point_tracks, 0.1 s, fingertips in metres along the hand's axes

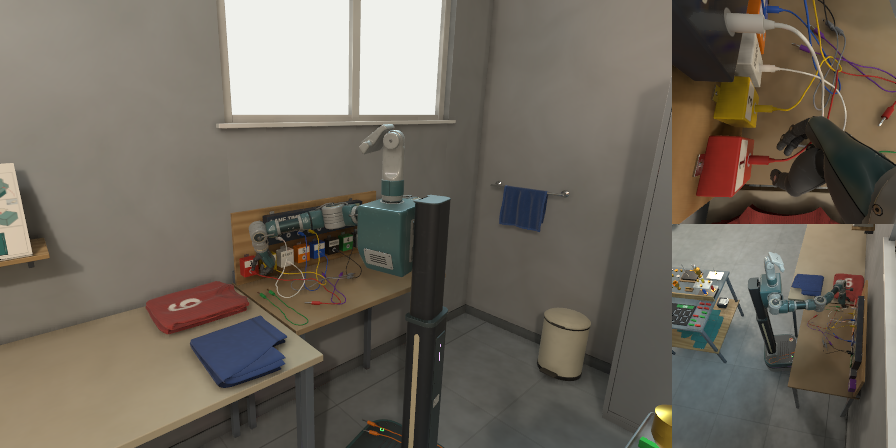R -342 203 1765, -56 70 43, 82 40 42, 29, tips 15 25 124, 23 69 125, 6 68 126, -10 40 66, -22 40 59. Base. Camera 1556, 0 -96 -26
0: (270.8, 250.9, 1.713)
1: (252.4, 267.2, 1.755)
2: (262.3, 271.1, 1.776)
3 thumb: (0.015, 0.025, 0.124)
4 index: (0.023, 0.069, 0.125)
5 middle: (0.006, 0.068, 0.126)
6 ring: (-0.010, 0.040, 0.066)
7 little: (-0.022, 0.040, 0.059)
base: (0.000, 0.000, 0.000)

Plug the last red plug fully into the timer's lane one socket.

0: (273.5, 247.1, 1.702)
1: (255.2, 265.2, 1.738)
2: (265.2, 268.5, 1.760)
3 thumb: (0.015, 0.025, 0.125)
4 index: (0.024, 0.068, 0.126)
5 middle: (0.006, 0.069, 0.126)
7 little: (-0.021, 0.040, 0.058)
